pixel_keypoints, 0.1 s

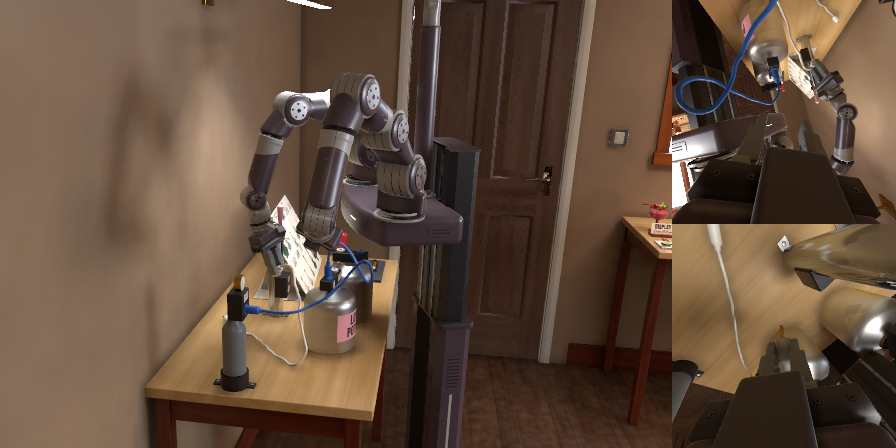R -175 129 1907, 26 90 34, 60 -43 68, 19. L -38 37 1548, -1 21 98, -88 -47 9, 46. Base. Camera 865, 3 -96 -28

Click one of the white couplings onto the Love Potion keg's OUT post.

R438493498453551491457547485 L483506500471512500495531500 B500500500
